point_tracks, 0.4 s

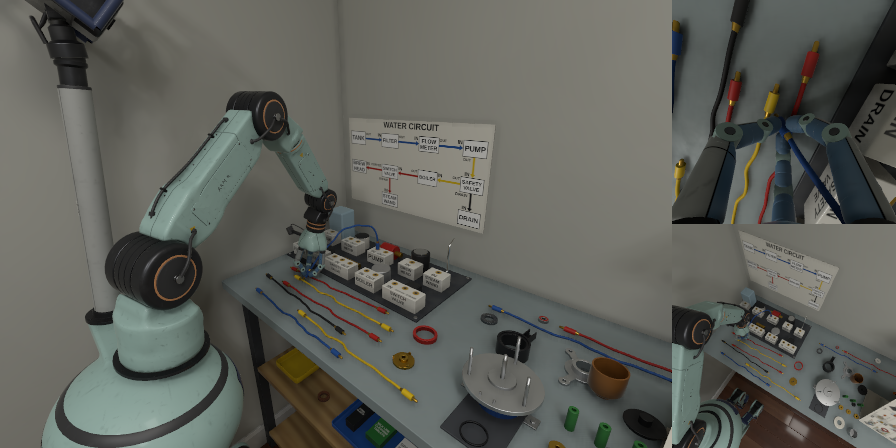R -91 154 1137, -18 92 36, 84 -5 55, 8, tips 0 -12 145, 10 5 145, -11 5 146. Base. Camera 590, -5 -93 -38
0: (312.8, 237.0, 1.095)
1: (303.1, 271.1, 1.130)
2: (310.7, 270.0, 1.145)
3: (0.000, -0.012, 0.145)
4: (0.010, 0.005, 0.145)
5: (-0.011, 0.005, 0.146)
base: (0.000, 0.000, 0.000)

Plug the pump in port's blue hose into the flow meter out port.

0: (314.5, 232.7, 1.093)
1: (304.7, 266.9, 1.128)
2: (312.4, 265.9, 1.143)
3: (0.000, 0.006, 0.134)
4: (-0.014, -0.007, 0.127)
5: (0.014, -0.007, 0.129)
